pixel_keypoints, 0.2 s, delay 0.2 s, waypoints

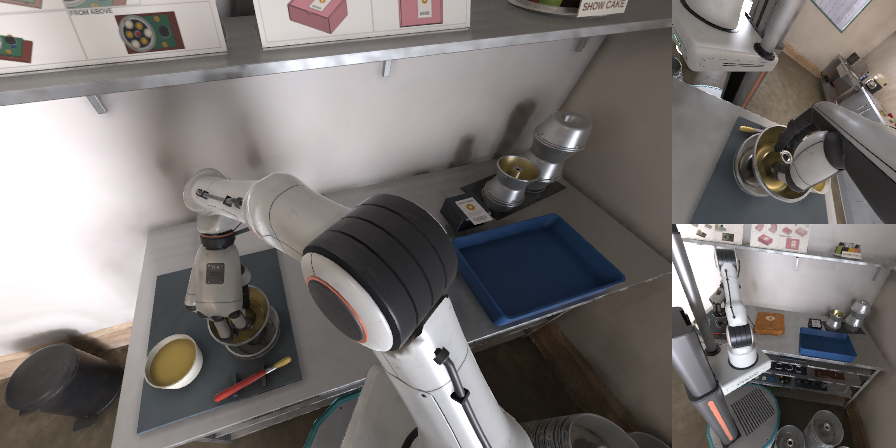R -220 209 646, -4 62 78, 3 78 -62, 21, tips 23 47 176, 33 84 177, 9 93 178, -14 59 81, -31 59 74. Base. Head 26 50. Camera 1645, 0 -64 -77

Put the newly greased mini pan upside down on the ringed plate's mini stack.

R383575513393591515387605534t500527490i498491496m500483493r499502498l500500499 B500500500 E498499
